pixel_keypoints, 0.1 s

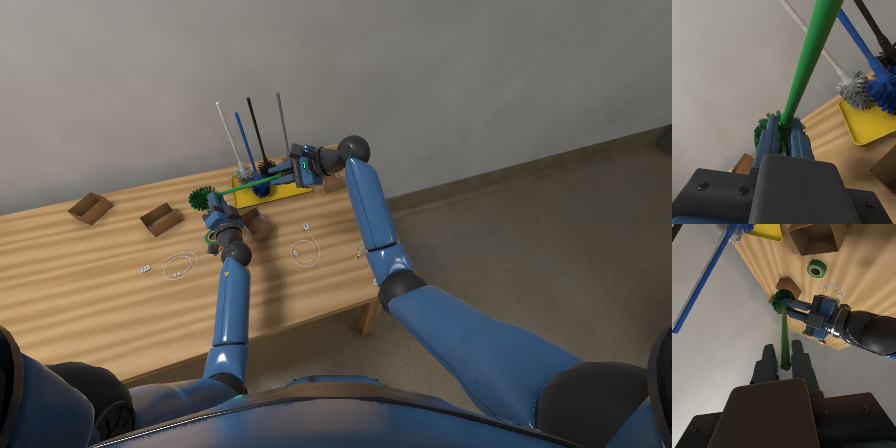R -155 -124 703, -87 15 47, 17 99 0, 20. L -362 -78 813, -47 -72 51, 49 27 83, 15. Base. Head 0 55. Camera 1641, 0 -57 -82

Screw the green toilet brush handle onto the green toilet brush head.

R478411501437418489443438513 L390503500382462492377458507 B500500500 E499500
